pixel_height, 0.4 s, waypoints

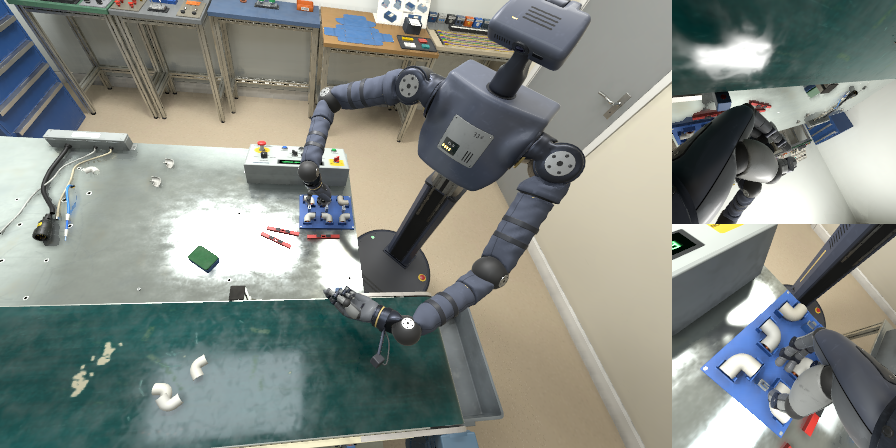R 27 928 729, -30 95 -1, 92 29 27, 32, tips 15 23 124, 24 70 125, 6 70 125, -10 40 66, -21 39 59. L 77 745 270, -82 -35 46, 27 -93 -24, 0, tips 15 -36 125, 16 -58 126, 7 -44 74, -10 -40 66, -21 -40 59. Base. Camera 1011, 11 83 55, 99 -13 0

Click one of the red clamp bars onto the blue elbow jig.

R318209083487564506499t500499500i500499500m500500500r500500500l500500500 L328292266t500500500m500500500r500500500l500500500 B500500500
